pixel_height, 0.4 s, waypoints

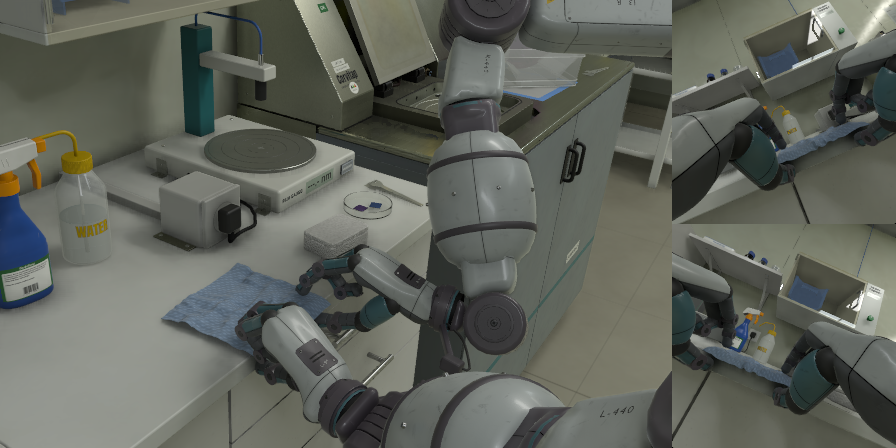R 0 586 890, -79 56 26, -48 -82 31, 15, tips 22 33 152, 23 84 153, 9 54 85. L -73 586 779, -55 56 62, 48 82 -32, 16, tips 22 -32 153, 23 -84 154, 9 -54 85. Camera 594, 2 46 89, 100 -5 0

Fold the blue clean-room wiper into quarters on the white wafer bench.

R318301010500500500498t499500501i499501501m500500507 L258347010500500500496t500498501i500500501m500500508
